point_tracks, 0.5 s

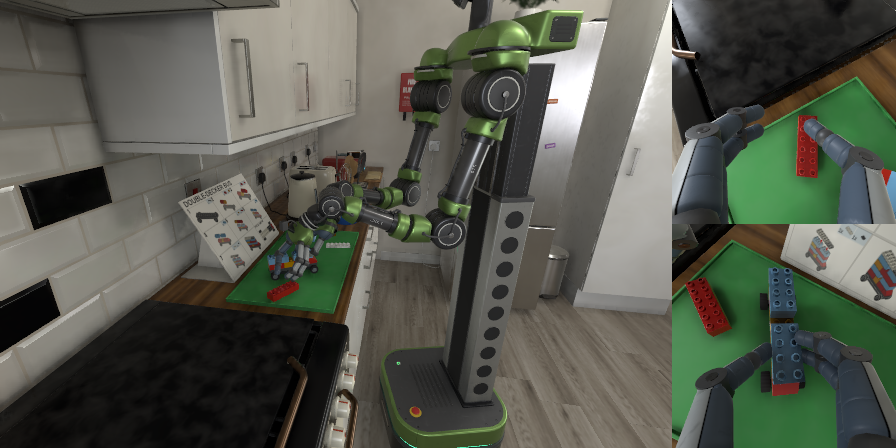R -111 94 1083, -65 73 19, -34 -51 79, 23, tips 0 -19 144, 12 20 146, -12 22 146. L -144 135 918, -35 91 -21, -72 -12 68, 44, tips 0 31 145, 12 -30 147, -12 -30 147. Base. Camera 1460, 0 -94 -35
0: (324.8, 225.0, 1.060)
1: (303.0, 255.3, 1.066)
2: (299.6, 247.7, 1.100)
3: (0.000, -0.019, 0.144)
4: (0.012, 0.020, 0.146)
5: (-0.012, 0.022, 0.146)
10: (299.9, 232.0, 0.944)
11: (276.9, 268.7, 0.940)
12: (290.9, 273.8, 0.897)
13: (0.000, 0.031, 0.145)
14: (0.012, -0.030, 0.147)
15: (-0.012, -0.030, 0.147)
base: (0.000, 0.000, 0.000)

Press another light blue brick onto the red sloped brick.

0: (325.4, 231.7, 1.066)
1: (303.3, 260.2, 1.081)
2: (301.1, 255.0, 1.103)
3: (0.000, 0.008, 0.131)
4: (0.012, -0.002, 0.137)
5: (-0.012, -0.003, 0.136)
10: (299.5, 232.1, 0.943)
11: (276.6, 268.9, 0.940)
12: (290.5, 274.0, 0.896)
13: (0.000, 0.031, 0.146)
